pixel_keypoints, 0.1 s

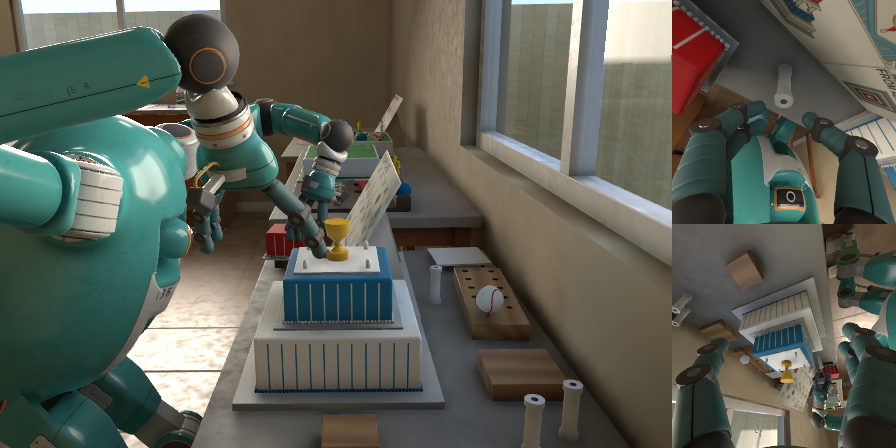R -87 21 712, 17 77 62, -93 -7 35, 126, tips 0 -72 146, 12 71 147, -12 71 147. L -73 30 1322, -32 95 1, 58 20 -79, 40, tips 0 29 146, 12 -28 147, -12 -28 147. Base. Camera 474, -2 -97 -26

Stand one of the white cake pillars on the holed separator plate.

Rt500500500i500500500m500500500 L484447501473527503460519499t500495500i500505500m500506500
